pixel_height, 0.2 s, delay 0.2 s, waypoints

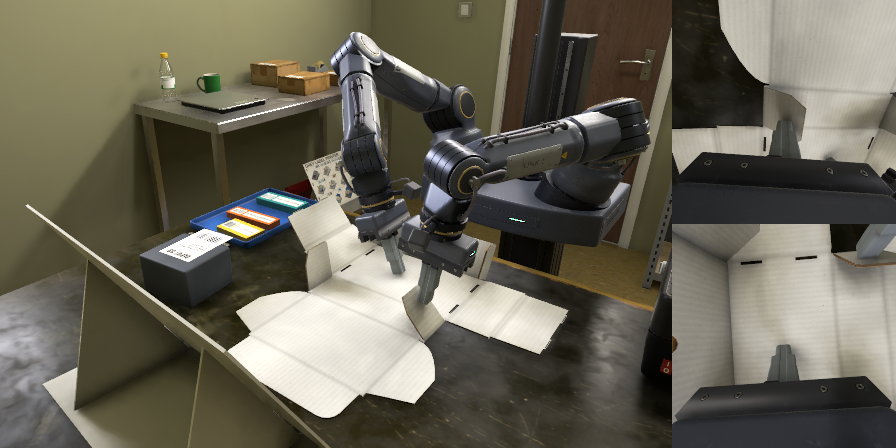R 115 497 875, 30 93 -23, -61 -1 -79, 0. L 143 462 723, -11 99 8, -78 -13 61, 0. Base. Camera 515, 0 42 91, 100 1 0

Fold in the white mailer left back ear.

R396270009501500500500 L417292050500500500521 B500500500
